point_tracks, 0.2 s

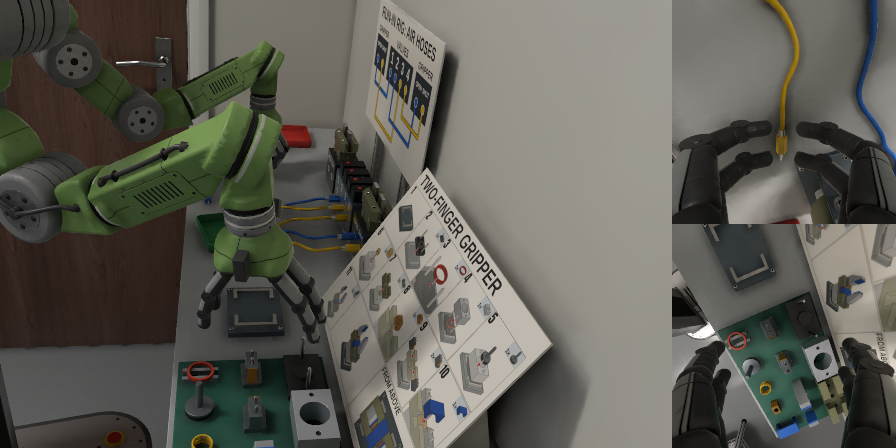R -97 123 798, 2 83 56, 98 10 -18, 126, tips 18 -74 147, 18 74 147, -18 74 147, -18 -74 147. L -184 -141 1471, -10 87 49, -98 -17 10, 22, tips 18 19 130, 18 -19 131, -18 -19 131, -18 19 131. Base. Camera 642, 10 -87 -49
0: (252.3, 242.6, 0.730)
1: (208.8, 309.6, 0.811)
2: (315.3, 323.4, 0.785)
3: (0.018, -0.074, 0.147)
4: (0.018, 0.074, 0.147)
5: (-0.018, 0.074, 0.147)
6: (-0.018, -0.074, 0.147)
10: (261.2, 117.5, 1.412)
11: (250.7, 163.2, 1.473)
12: (267.4, 166.1, 1.468)
13: (0.018, 0.019, 0.130)
14: (0.018, -0.019, 0.131)
15: (-0.018, -0.019, 0.131)
16: (-0.018, 0.019, 0.131)
base: (0.000, 0.000, 0.000)

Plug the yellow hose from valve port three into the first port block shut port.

0: (252.4, 242.6, 0.731)
1: (208.9, 309.5, 0.811)
2: (315.3, 323.3, 0.785)
10: (261.8, 124.5, 1.421)
11: (251.3, 169.6, 1.482)
12: (268.0, 172.5, 1.478)
14: (0.018, -0.019, 0.130)
15: (-0.018, -0.020, 0.131)
16: (-0.018, 0.020, 0.131)
